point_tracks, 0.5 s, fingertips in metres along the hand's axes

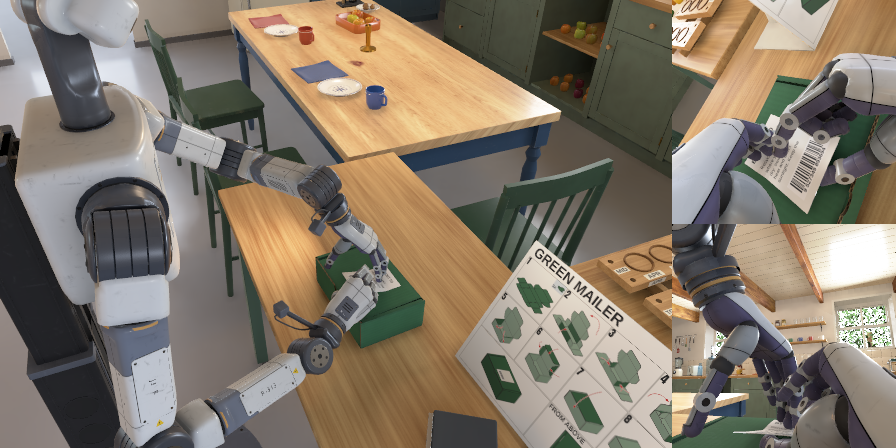R 46 117 1189, 22 -29 93, 63 -69 -36, 22, tips 14 20 124, 15 69 125, 7 44 73, -10 40 65, -22 40 58. L 41 105 1222, -13 77 62, -98 -21 6, 96, tips 15 13 123, 22 -106 124, 4 -106 126, -12 -107 121, -28 -103 103. Base. Camera 1700, -2 -80 -60
0: (345.2, 298.9, 1.077)
1: (349.9, 282.3, 1.196)
2: (362.3, 269.8, 1.181)
3 thumb: (0.014, 0.020, 0.124)
4 index: (0.015, 0.069, 0.125)
5 middle: (0.007, 0.044, 0.073)
6 ring: (-0.010, 0.040, 0.065)
7 little: (-0.022, 0.040, 0.058)
10: (361.4, 228.5, 1.147)
11: (328.0, 263.9, 1.225)
12: (378.3, 274.8, 1.218)
13 thumb: (0.015, 0.013, 0.123)
14 index: (0.022, -0.106, 0.124)
15 middle: (0.004, -0.106, 0.126)
16 ring: (-0.012, -0.107, 0.121)
17 little: (-0.028, -0.103, 0.103)
base: (0.000, 0.000, 0.000)

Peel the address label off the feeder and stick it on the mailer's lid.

0: (341.0, 300.3, 1.074)
1: (346.8, 282.8, 1.192)
2: (357.7, 271.8, 1.179)
3 thumb: (0.018, 0.024, 0.124)
5 middle: (0.007, 0.043, 0.074)
6 ring: (-0.010, 0.040, 0.066)
7 little: (-0.021, 0.039, 0.060)
10: (362.4, 231.3, 1.152)
11: (327.7, 265.7, 1.229)
12: (377.5, 277.8, 1.223)
13 thumb: (0.015, 0.013, 0.122)
15 middle: (0.005, -0.111, 0.126)
17 little: (-0.028, -0.104, 0.102)
